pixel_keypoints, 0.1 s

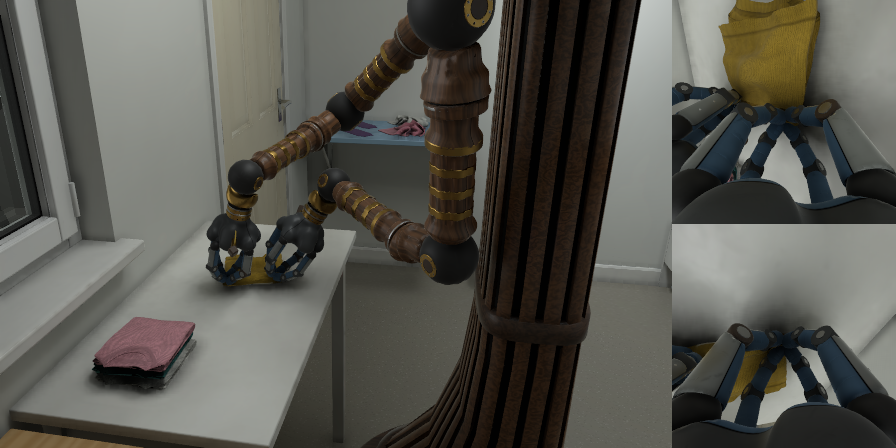R -280 134 1495, -25 86 45, -75 -46 47, 6, tips 0 -14 175, 10 -1 173, 0 11 173, -12 2 174. L -157 124 1512, -54 77 33, 51 -1 86, 6, tips 0 15 175, 9 1 173, 1 -11 174, -12 -3 175. Base. Camera 1521, -1 -92 -38

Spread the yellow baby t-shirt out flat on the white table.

R398511498392574499387569497t500506497i495501497m500493496r508498496 L462511498440565496436565500t500496498i495498497m499507496r510503495 B500500500
